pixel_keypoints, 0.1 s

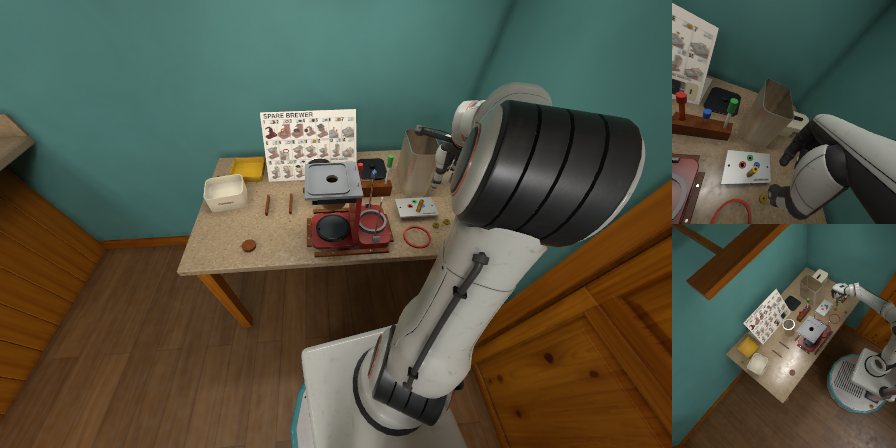R 337 -155 826, -2 65 76, 41 -69 60, 21, tips 22 36 176, 22 94 178, 9 62 105, -14 57 94, -30 56 84. Base. Camera 786, 0 -64 -77

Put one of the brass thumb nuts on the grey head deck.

R617397540603448534605434540t499499500i499503500m500500500r500500501l500500500 B500500500
